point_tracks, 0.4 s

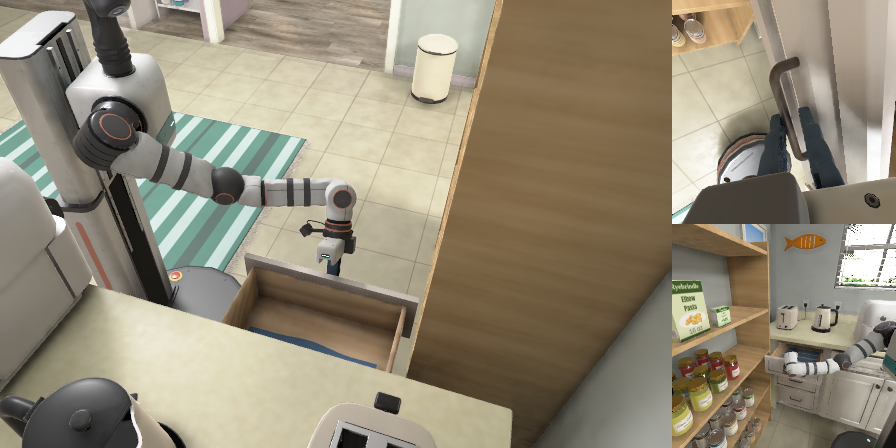R -6 138 1169, -8 97 24, -24 22 -95, 19. Camera 1699, 3 -71 -70
0: (336.6, 232.5, 1.140)
1: (334.4, 278.2, 1.188)
2: (330.5, 283.5, 1.151)

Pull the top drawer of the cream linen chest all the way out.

0: (335.4, 228.7, 1.132)
1: (334.4, 273.1, 1.188)
2: (329.4, 280.0, 1.146)
